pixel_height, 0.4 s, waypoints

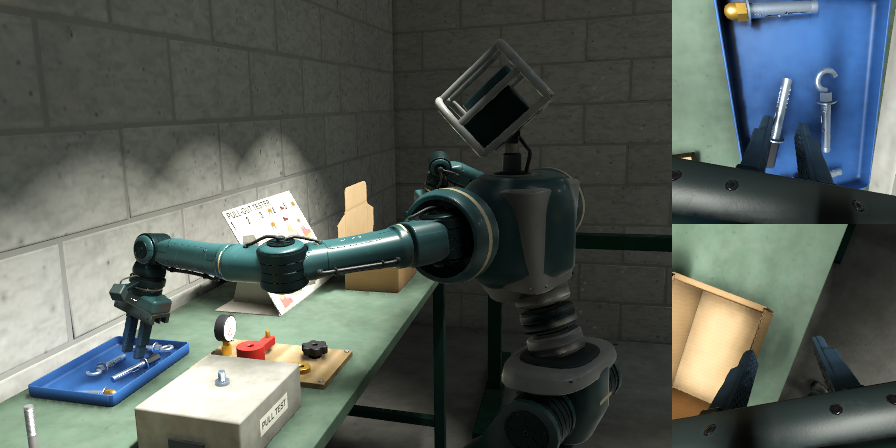R 268 358 1862, -9 94 33, 97 1 24, 60. L -421 454 1196, -27 96 -5, -80 -20 56, 25. Base. Camera 509, -1 18 98, 100 4 0

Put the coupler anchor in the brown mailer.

R429227151 L136364021500499500500 B500500500
